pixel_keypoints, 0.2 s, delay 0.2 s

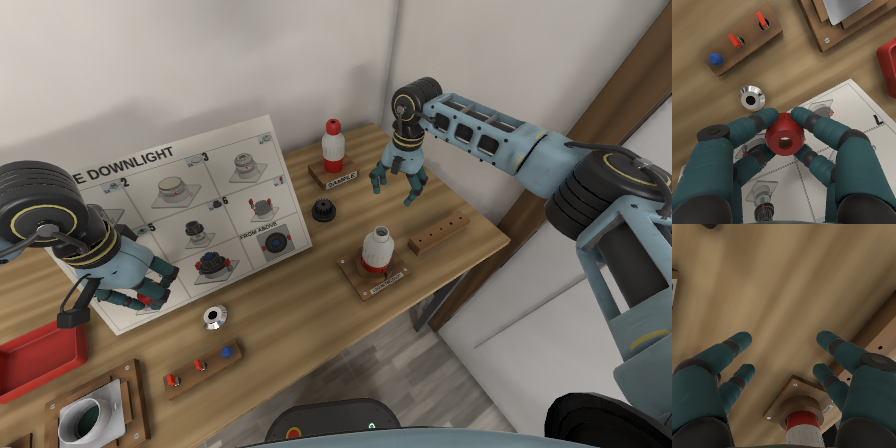R 142 -81 668, -1 62 79, 87 39 -30, 60, tips 18 -38 131, 19 38 131, -19 38 131, -19 -38 131. L -302 113 457, -1 61 80, -100 -2 0, 10, tips 20 14 129, 19 -13 129, -19 -13 129, -19 14 129. Base. Head -6 53. Camera 1323, 0 -60 -80

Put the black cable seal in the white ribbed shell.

R570392567544446549578453570t500500500i500500500m500500500r500499500 L371533498392590502403594496t499491497i501517492m500514494r501482491 B500500500
